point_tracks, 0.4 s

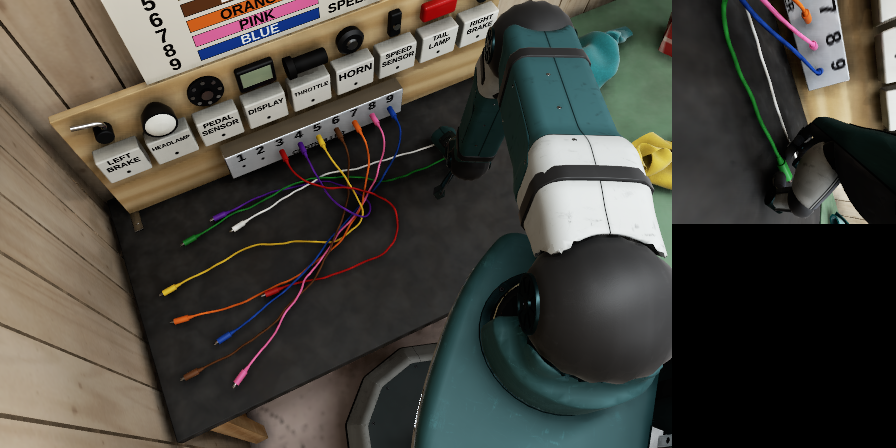R 275 -161 1173, 45 18 88, -47 -78 40, 12, tips 17 27 106, 17 66 107, 6 43 75. Base. Camera 990, -4 -44 -90
0: (439.9, 136.2, 1.068)
1: (457.8, 158.4, 1.166)
2: (449.8, 148.2, 1.179)
3: (0.017, 0.027, 0.106)
4: (0.017, 0.066, 0.107)
5: (0.006, 0.043, 0.075)
base: (0.000, 0.000, 0.000)

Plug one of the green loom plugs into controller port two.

0: (439.5, 136.7, 1.069)
1: (456.7, 157.7, 1.169)
2: (450.6, 149.9, 1.179)
3: (0.018, 0.033, 0.107)
4: (0.019, 0.059, 0.108)
